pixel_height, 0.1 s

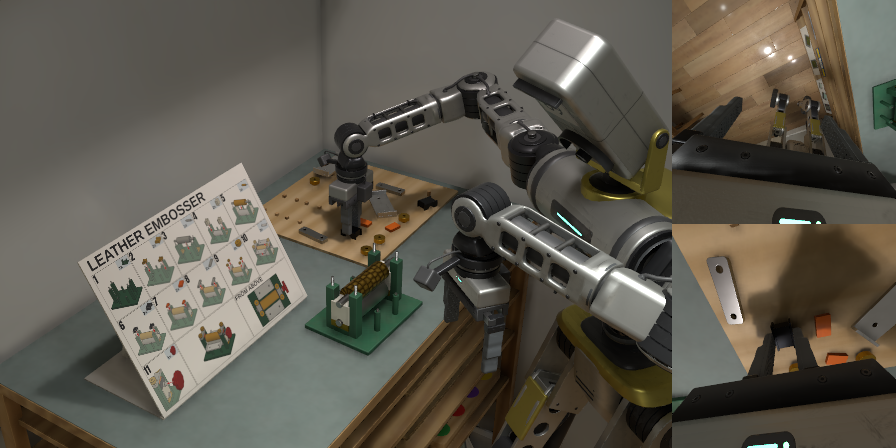R 28 1012 1688, 0 100 0, 55 0 84, 27. L 185 781 992, 0 100 0, -32 0 95, 110. Base. Camera 1045, 0 51 86, 100 1 0

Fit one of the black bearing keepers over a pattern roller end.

R351223038500500500473 L469337264 B500500500
